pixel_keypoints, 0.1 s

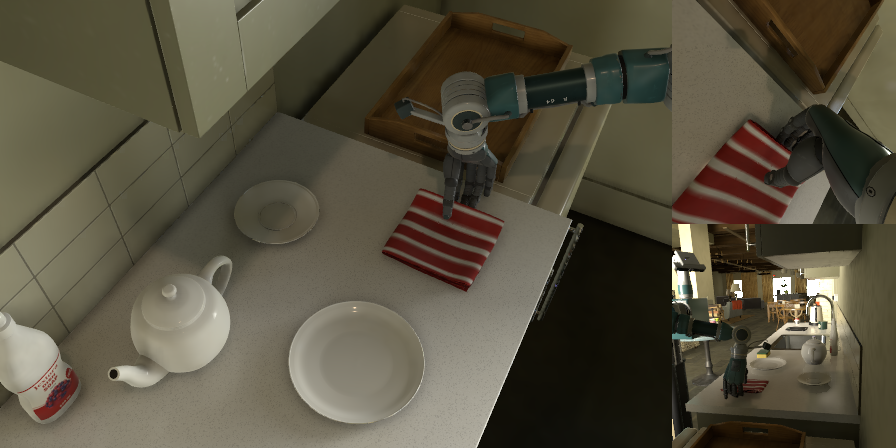R 209 -37 1135, -8 92 38, 43 -31 85, 46, tips 15 0 125, 21 60 125, 4 62 125, -13 58 122, -27 97 106. Camera 869, -1 -65 -76

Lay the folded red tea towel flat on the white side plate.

R635368508613472498620464497t500502500i500500500m500500500r500500500l500486503
